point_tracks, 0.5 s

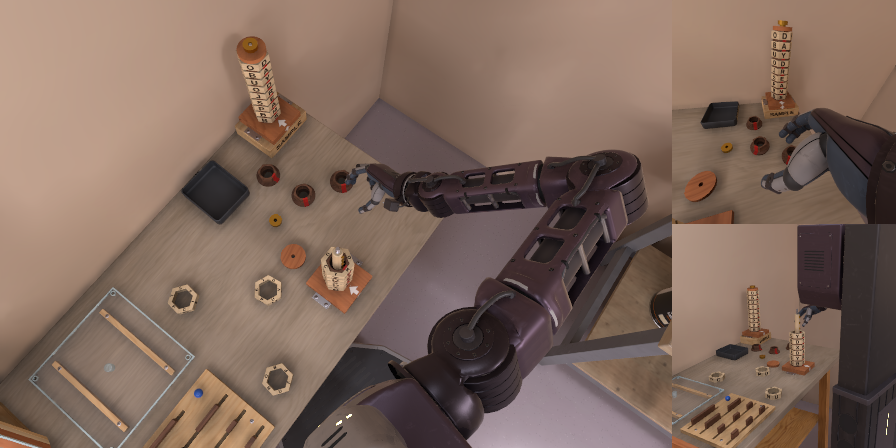R 44 -60 986, -55 44 71, -32 -90 30, 53, tips 13 7 105, 20 72 105, 6 72 105, -8 34 56, -18 33 50. Base. Camera 1083, 0 -32 -95
0: (393.7, 162.9, 0.900)
1: (362.5, 209.4, 0.975)
2: (350.5, 178.1, 0.997)
3: (0.013, 0.007, 0.105)
4: (0.020, 0.072, 0.105)
5: (0.006, 0.072, 0.105)
6: (-0.008, 0.034, 0.056)
7: (-0.018, 0.033, 0.050)
base: (0.000, 0.000, 0.000)

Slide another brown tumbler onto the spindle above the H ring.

0: (393.1, 162.8, 0.901)
1: (362.1, 209.5, 0.975)
2: (349.9, 178.0, 0.997)
3: (0.013, 0.006, 0.105)
5: (0.006, 0.073, 0.105)
6: (-0.008, 0.034, 0.055)
7: (-0.018, 0.032, 0.050)
base: (0.029, -0.075, 0.208)
